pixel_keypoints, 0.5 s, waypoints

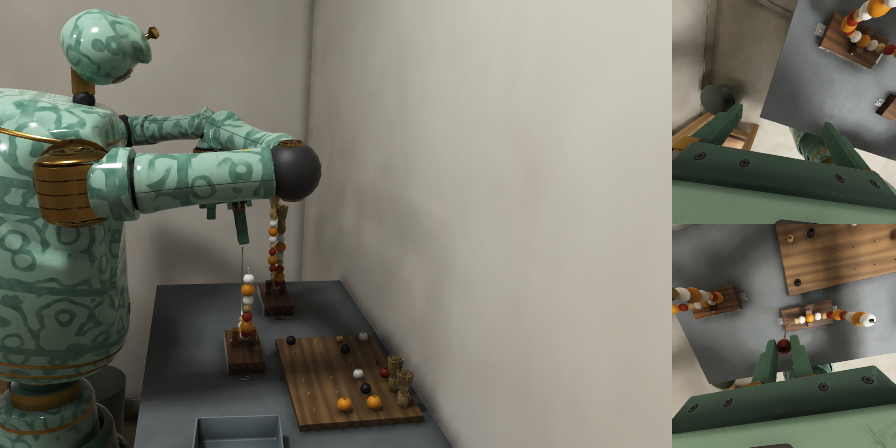R -190 25 1236, 9 95 29, 23 26 -94, 19. L -325 -38 1533, -6 97 25, 36 25 -90, 110. Base. Camera 583, 6 -97 -25

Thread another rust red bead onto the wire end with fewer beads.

R398436501406519494407524509 L371406499376485500367468500 B500500500
